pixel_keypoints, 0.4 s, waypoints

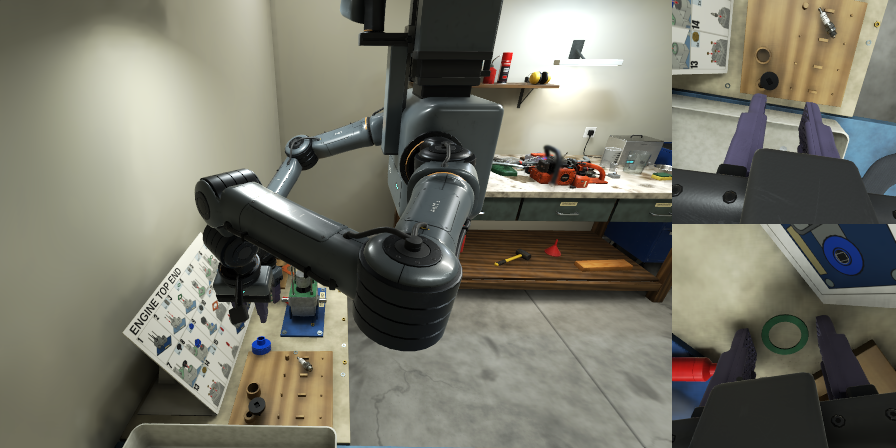R -232 249 1164, -1 89 46, -86 -24 45, 52. L -165 179 669, 0 74 68, 100 1 -1, 30. Base. Camera 772, 0 -89 -46

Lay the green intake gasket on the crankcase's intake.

R430563500439609504427602497 L406575500430632500405632500 B500500500
